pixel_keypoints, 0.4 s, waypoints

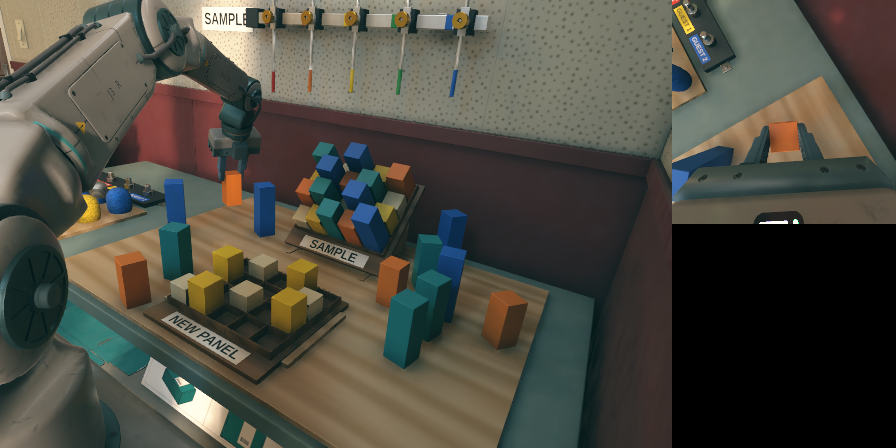R -259 -123 1010, -26 71 66, 85 -16 50, 37. Base. Camera 408, 7 -92 -38

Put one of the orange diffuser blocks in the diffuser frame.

R413347347395422355412418356 B500500500
